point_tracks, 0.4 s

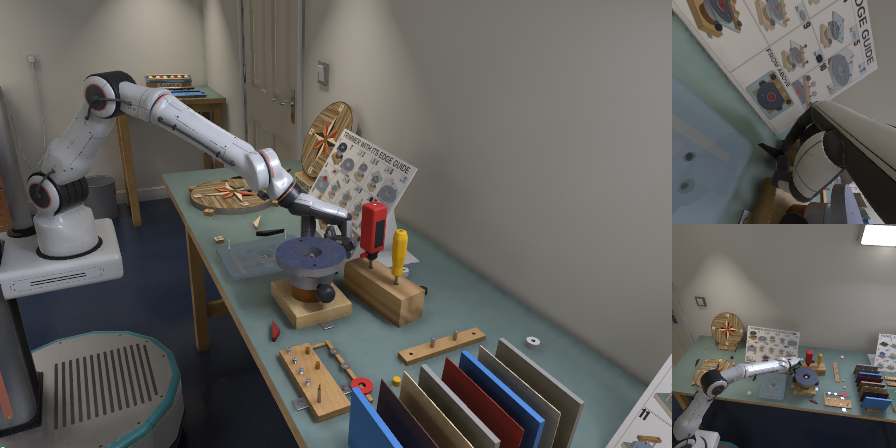R -3 101 1176, 20 98 6, 92 -20 34, 1, tips 24 50 154, 26 81 157, 10 63 94, -14 59 83, -31 58 76. Base. Camera 1434, 4 -91 -41
0: (323.9, 216.3, 1.169)
1: (329.7, 265.7, 1.173)
2: (337.5, 263.7, 1.180)
3: (0.024, 0.050, 0.154)
4: (0.026, 0.081, 0.157)
5: (0.010, 0.063, 0.094)
6: (-0.014, 0.059, 0.083)
7: (-0.031, 0.058, 0.076)
base: (0.000, 0.000, 0.000)

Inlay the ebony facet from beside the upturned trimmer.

0: (323.5, 211.7, 1.166)
1: (329.4, 261.2, 1.169)
2: (337.0, 259.3, 1.176)
3: (0.024, 0.053, 0.153)
4: (0.026, 0.078, 0.155)
5: (0.009, 0.063, 0.094)
6: (-0.015, 0.060, 0.083)
7: (-0.030, 0.058, 0.077)
